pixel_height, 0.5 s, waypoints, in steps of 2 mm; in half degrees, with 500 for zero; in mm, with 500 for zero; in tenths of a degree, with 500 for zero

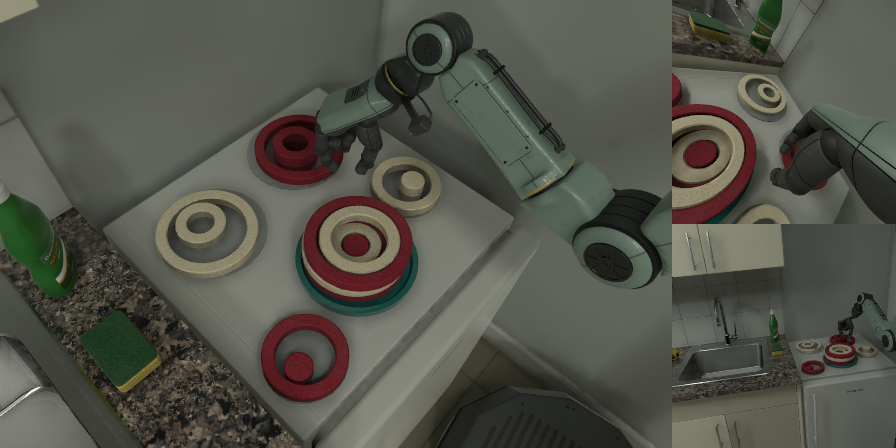R 40 647 586, 6 100 -2, -98 7 18, 14, tips 19 33 149, 20 80 150, 8 53 90, -13 49 79. Base. Camera 1614, 3 81 58, 100 -3 0

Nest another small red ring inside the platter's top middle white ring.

R310134465501524503501t500500500i500500500m500500500r500500500 B500500500
